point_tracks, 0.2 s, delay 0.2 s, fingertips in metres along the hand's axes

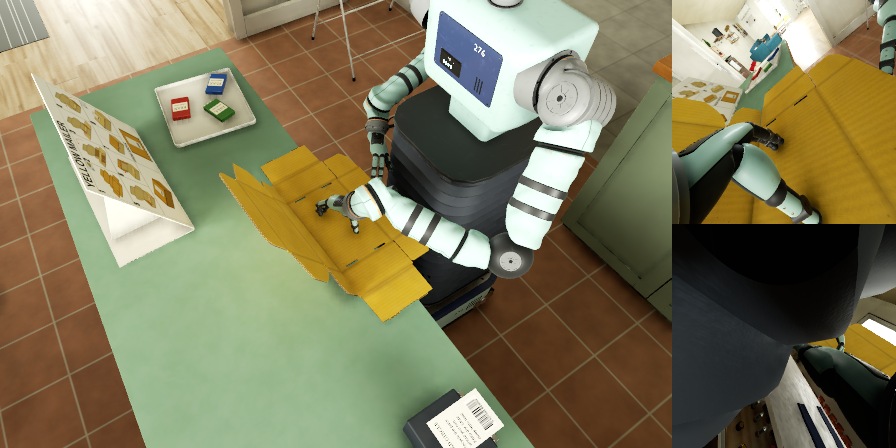R 116 -143 1317, -4 85 52, -11 51 -85, 23, tips 47 87 62, 22 118 85, 3 128 86. L 8 -9 1147, -1 56 83, 82 48 -32, 81, tips 13 11 103, 17 -89 104, 3 -90 104. Base. Camera 1775, -1 -56 -83
0: (380.0, 132.5, 1.255)
1: (376.3, 169.6, 1.336)
2: (375.7, 176.0, 1.299)
3 thumb: (0.047, 0.087, 0.062)
4 index: (0.022, 0.118, 0.085)
5 middle: (0.003, 0.128, 0.086)
10: (339.0, 189.3, 1.047)
11: (355.0, 229.2, 1.131)
12: (321.8, 209.6, 1.163)
13 thumb: (0.013, 0.011, 0.103)
14 index: (0.017, -0.089, 0.104)
15 middle: (0.003, -0.090, 0.104)
base: (0.000, 0.000, 0.000)

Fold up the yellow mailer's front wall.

0: (382.8, 131.2, 1.209)
1: (378.7, 168.7, 1.293)
2: (377.6, 175.8, 1.257)
3 thumb: (0.047, 0.088, 0.062)
4 index: (0.023, 0.120, 0.081)
5 middle: (0.004, 0.129, 0.085)
10: (338.2, 190.5, 1.051)
11: (355.1, 230.2, 1.134)
12: (322.0, 211.0, 1.167)
13 thumb: (0.012, 0.011, 0.103)
14 index: (0.018, -0.089, 0.105)
15 middle: (0.004, -0.090, 0.106)
